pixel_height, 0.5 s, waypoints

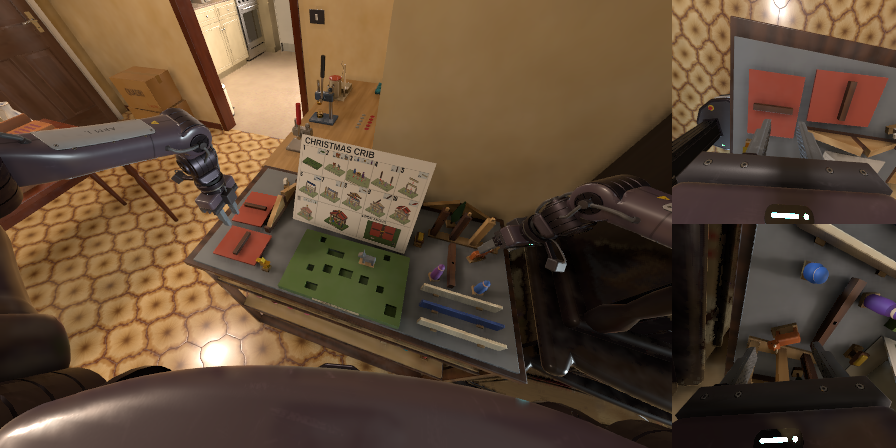R 468 559 341, -5 97 23, -99 -3 -11, 80. L -322 530 437, 0 100 0, 24 0 97, 36. Base. Head 4 52. Camera 673, 0 79 61, 100 0 0

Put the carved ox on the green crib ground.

R493247106504485498500 L230215143 B500500500
